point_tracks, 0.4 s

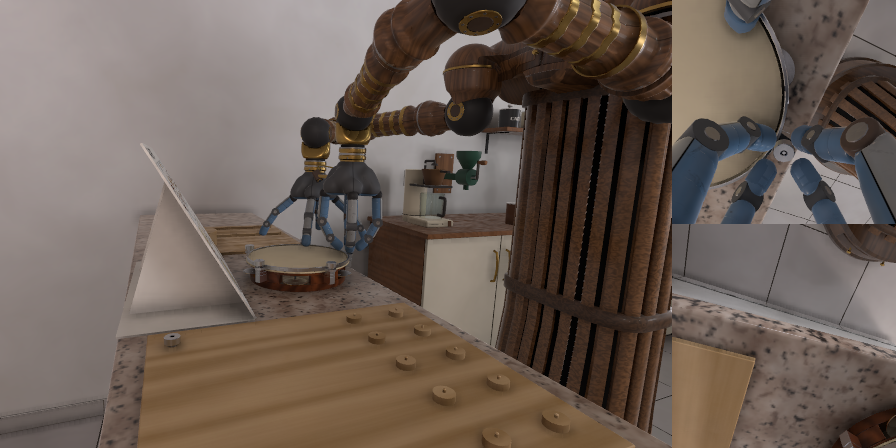R -62 39 1080, -3 99 12, -7 12 -99, 195, tips 0 -137 159, 138 0 162, 0 138 162, -138 0 162. L 30 41 886, -3 99 16, -2 -16 99, 26, tips 0 23 179, 23 0 179, 0 -23 179, -22 0 179. Base. Camera 1121, 3 -99 -16
0: (313.5, 193.3, 1.066)
1: (316.7, 231.8, 1.187)
2: (306.8, 244.0, 0.974)
3: (0.000, -0.137, 0.159)
4: (0.138, 0.000, 0.162)
5: (0.000, 0.138, 0.162)
6: (-0.138, 0.000, 0.162)
10: (350.2, 187.9, 0.867)
11: (347.7, 239.5, 0.909)
12: (348.8, 243.7, 0.863)
13: (0.000, 0.023, 0.179)
14: (0.023, 0.000, 0.179)
15: (0.000, -0.023, 0.179)
16: (-0.022, 0.000, 0.179)
base: (0.000, 0.000, 0.000)

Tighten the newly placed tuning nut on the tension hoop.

0: (313.3, 194.6, 1.064)
1: (316.8, 231.4, 1.189)
2: (306.9, 246.8, 0.976)
3: (0.000, -0.138, 0.159)
4: (0.139, 0.000, 0.162)
5: (0.000, 0.131, 0.166)
10: (350.2, 189.0, 0.867)
11: (349.6, 241.0, 0.904)
12: (346.9, 244.2, 0.869)
13: (0.000, 0.018, 0.178)
14: (0.019, 0.000, 0.178)
15: (0.000, -0.019, 0.178)
16: (-0.017, 0.000, 0.177)
